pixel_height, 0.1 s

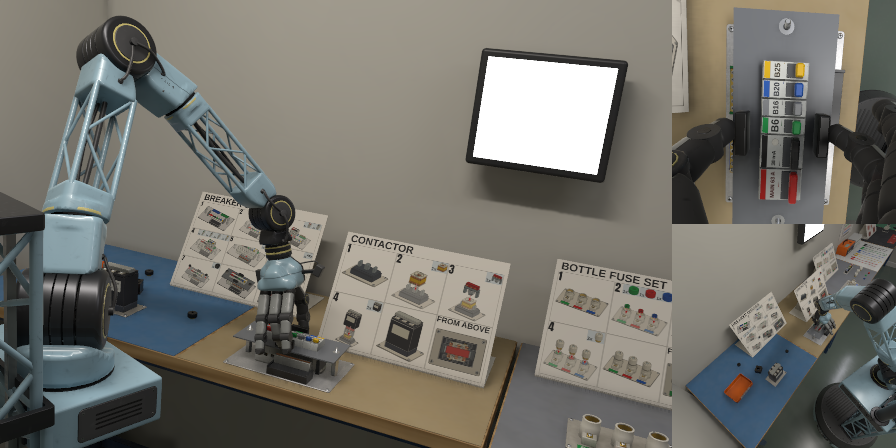R -37 599 1412, 26 96 -11, -37 -1 -93, 92, tips 0 -60 175, 30 95 176, 0 55 178, -30 103 173. Base. Camera 680, 2 23 97, 99 -11 0

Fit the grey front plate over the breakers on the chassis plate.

R291331081500500500513t500492501i500514493m500510500r500510494 B500500500
